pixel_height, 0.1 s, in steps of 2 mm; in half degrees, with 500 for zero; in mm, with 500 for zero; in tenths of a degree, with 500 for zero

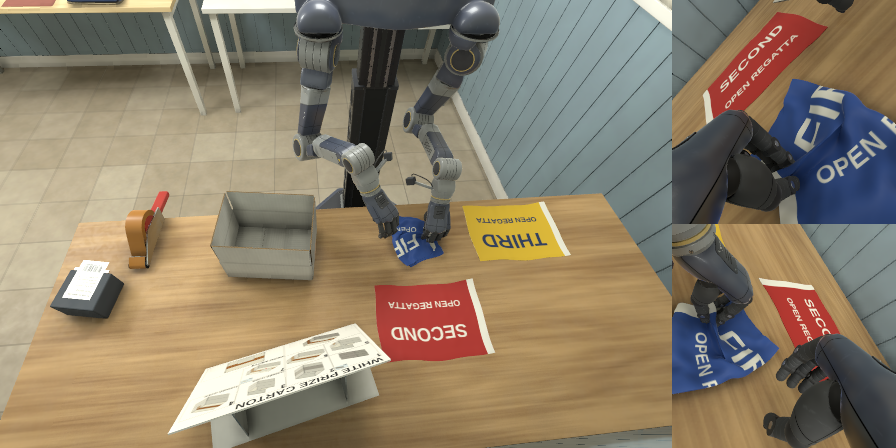R 169 835 541, 0 100 1, 70 0 -72, 37, tips 15 21 124, 21 73 125, 4 73 125, -12 74 122, -28 76 109. L 331 928 557, 0 100 0, 12 0 99, 1, tips 15 -35 125, 21 -51 126, 4 -51 126, -13 -47 122, -28 -49 109. Base. Camera 1745, 3 84 54, 100 -3 0

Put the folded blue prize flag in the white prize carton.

R386224449499503501504t500498500i500502500m500502500r500502500l500502500 L424235408501513501499t501482494i499510496m500505498r500500500l500499500 B500500500
